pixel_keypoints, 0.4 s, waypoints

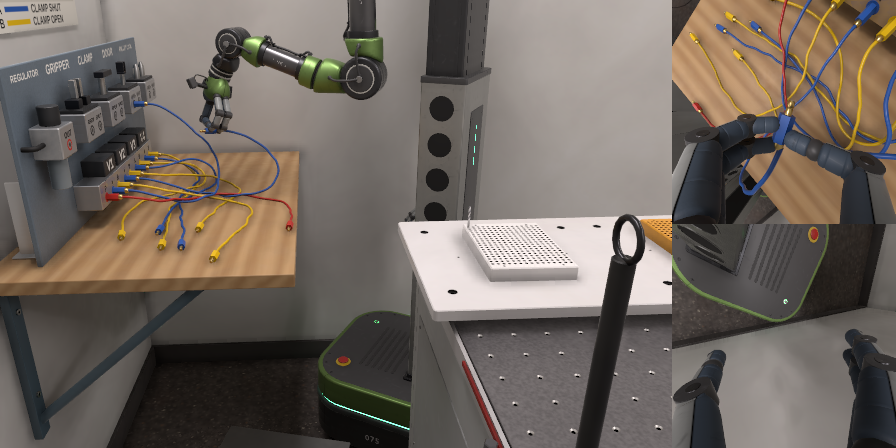R 312 9 1920, -39 84 37, -92 -34 -21, 126, tips 0 -75 146, 12 74 147, -12 74 147. L -320 -236 1476, -8 100 -6, -64 -1 77, 5, tips 0 9 126, 12 -12 132, -12 -13 131. Base. Camera 1346, -1 -93 -37

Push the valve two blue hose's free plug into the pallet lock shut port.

R607457500t500500500i500500500m500500500 L372261578365323575366322578t500483488i500518488m500516490 B500500500
